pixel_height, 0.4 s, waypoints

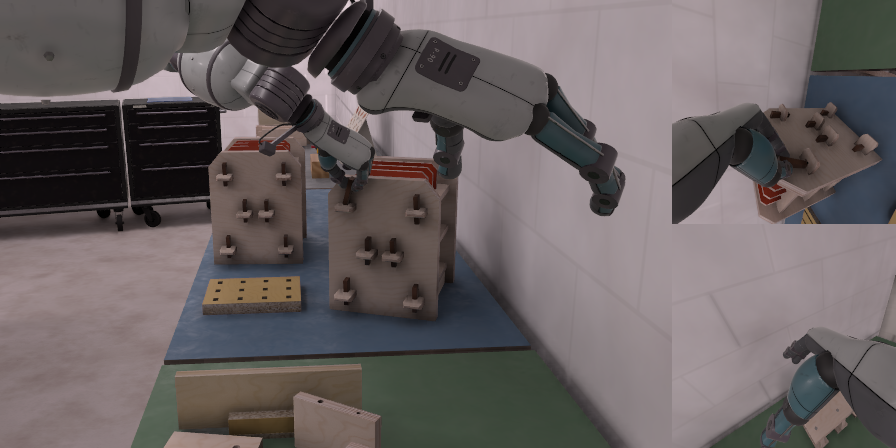R 159 117 584, 44 72 54, 77 1 -64, 119, tips 21 -14 152, 34 129 154, 9 130 155. L 25 282 1337, 9 71 70, -96 -13 25, 0, tips 22 -46 153, 25 -69 155, 9 -56 78. Base. Camera 565, 0 26 96, 100 1 0

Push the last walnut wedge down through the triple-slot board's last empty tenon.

R521173448t500500500i500501500m500500500 L349182282497500491500t502483494i503516494m500500500 B500500500
